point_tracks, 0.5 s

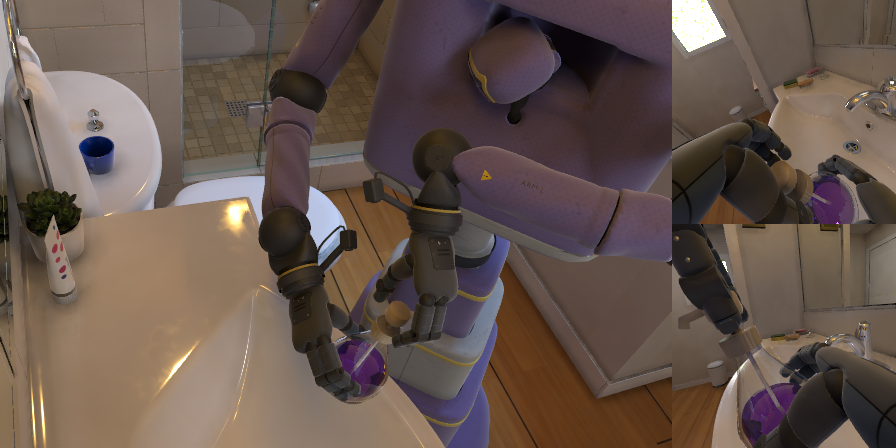R 23 187 879, 60 74 29, -25 52 -82, 80, tips 20 -12 104, 26 84 107, 7 84 107. L 73 114 816, -44 69 58, -40 -73 56, 52, tips 17 -4 106, 26 -72 107, 7 -72 107. Camera 858, 15 -68 -72
0: (296.6, 299.6, 0.843)
1: (360.8, 338.6, 0.919)
2: (343.7, 391.2, 0.838)
3: (0.020, -0.012, 0.104)
4: (0.026, 0.084, 0.107)
5: (0.007, 0.084, 0.107)
10: (446.7, 250.9, 0.747)
11: (381.7, 292.6, 0.836)
12: (407.9, 339.6, 0.796)
13: (0.017, -0.004, 0.106)
14: (0.026, -0.072, 0.107)
15: (0.007, -0.072, 0.107)

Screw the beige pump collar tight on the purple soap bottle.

0: (296.6, 299.2, 0.844)
1: (359.7, 342.0, 0.913)
2: (345.1, 386.6, 0.844)
3: (0.018, 0.021, 0.106)
4: (0.026, 0.051, 0.101)
5: (0.007, 0.061, 0.105)
10: (439.2, 259.8, 0.757)
11: (378.4, 304.4, 0.843)
12: (398.5, 342.3, 0.810)
13: (0.017, -0.008, 0.106)
14: (0.026, -0.061, 0.107)
15: (0.007, -0.061, 0.107)
